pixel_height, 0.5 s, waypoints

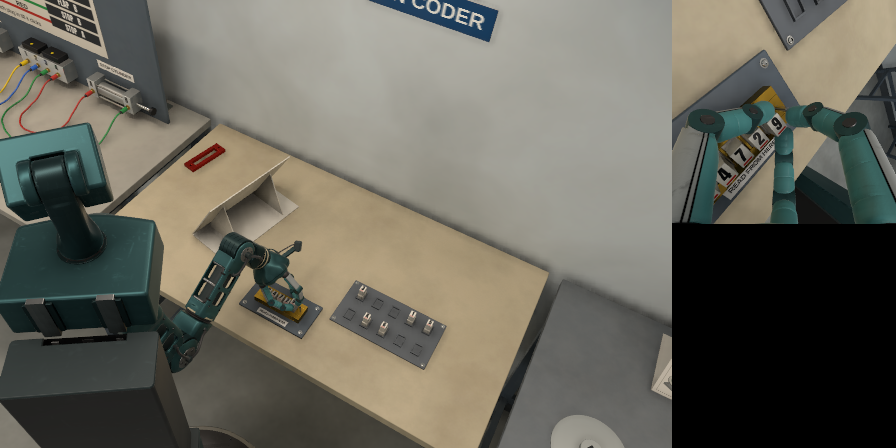R -24 1281 828, 56 76 -34, -12 -33 -94, 15, tips 0 -19 152, 10 5 149, -15 8 152. Base. Camera 1343, 5 76 65, 100 -7 0

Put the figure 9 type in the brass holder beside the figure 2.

R294301057500500500513t500493500i509504501m492504500 B500500500
